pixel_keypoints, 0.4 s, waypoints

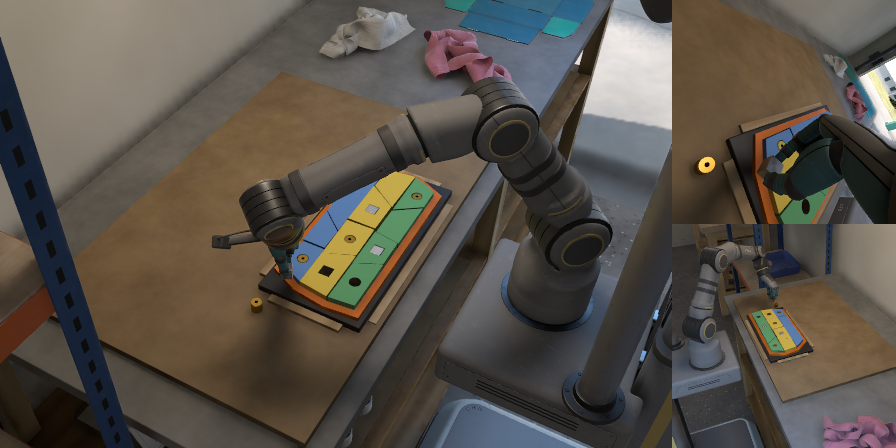R -75 63 1188, 7 79 61, 10 -62 78, 7, tips 13 25 104, 14 51 105, 6 37 53. Base. Camera 1798, 1 -72 -69

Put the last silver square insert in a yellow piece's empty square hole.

R480445533482546528488536522t501510497i501491497m500500500 B500500500
